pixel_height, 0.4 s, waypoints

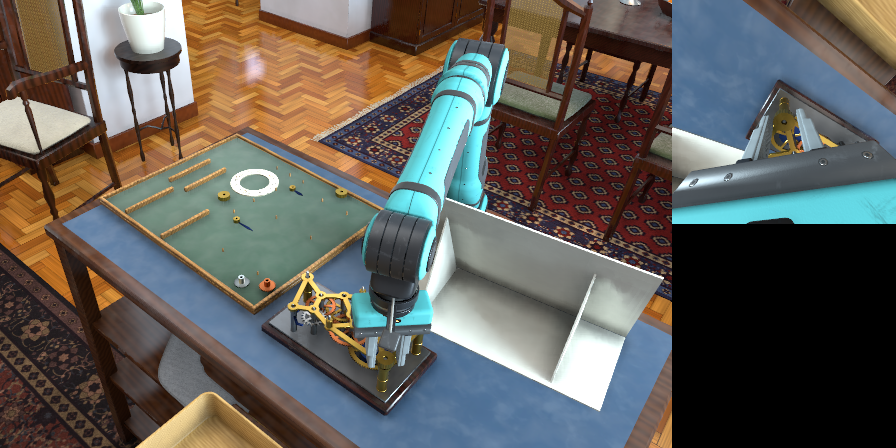R 100 721 601, 0 100 0, -100 0 -9, 35. Base. Camera 820, 2 61 79, 100 -3 0

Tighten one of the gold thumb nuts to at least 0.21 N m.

R385356099499391500500 B500500500
